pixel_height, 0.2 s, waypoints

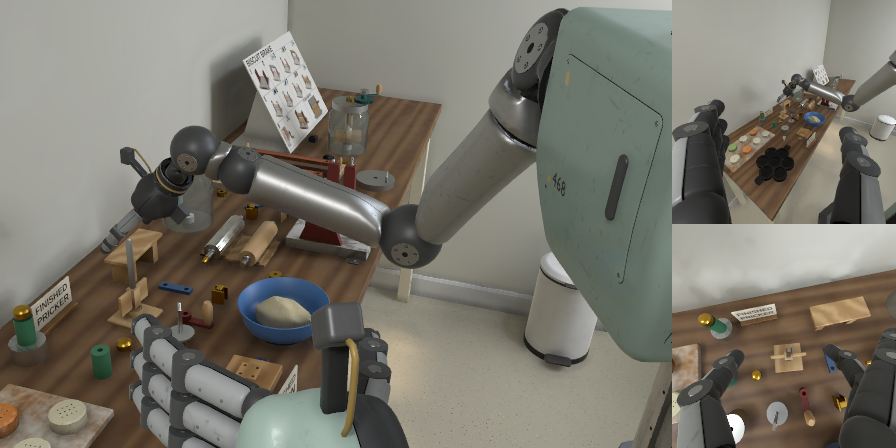R -326 600 1066, -56 78 26, 39 -2 92, 94, tips 0 -57 145, 23 102 129, 0 54 147, -23 103 129. L -29 288 355, -36 13 92, 93 11 35, 126, tips 0 76 145, 23 -74 147, 0 -74 147, -23 -74 147. Base. Camera 792, 3 47 88, 100 -6 0

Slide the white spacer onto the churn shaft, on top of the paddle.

R142272191495540495464t500515500i500500500m500477500 L264357504500500500500 B500499500
